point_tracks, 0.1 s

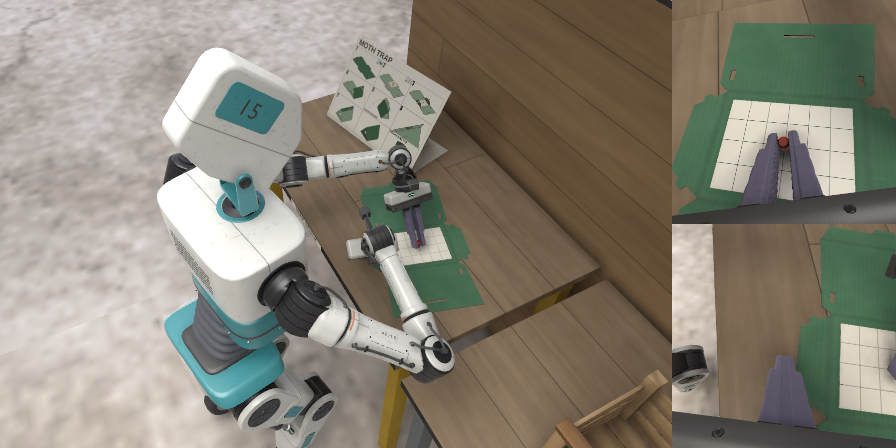R 81 87 1576, -8 19 98, 98 -14 11, 0. L 239 54 1619, 24 93 29, -91 32 -26, 13. Base. Camera 1284, -1 -65 -76
0: (369.7, 247.3, 1.459)
1: (360.3, 254.1, 1.575)
2: (367.2, 253.1, 1.577)
10: (408.8, 203.0, 1.584)
11: (412.2, 243.5, 1.614)
12: (422.1, 239.8, 1.623)
base: (0.000, 0.000, 0.000)

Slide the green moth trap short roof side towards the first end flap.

0: (370.2, 250.4, 1.469)
1: (360.8, 257.0, 1.586)
2: (367.7, 256.0, 1.588)
10: (408.3, 206.1, 1.594)
11: (412.1, 246.0, 1.626)
12: (420.5, 242.8, 1.633)
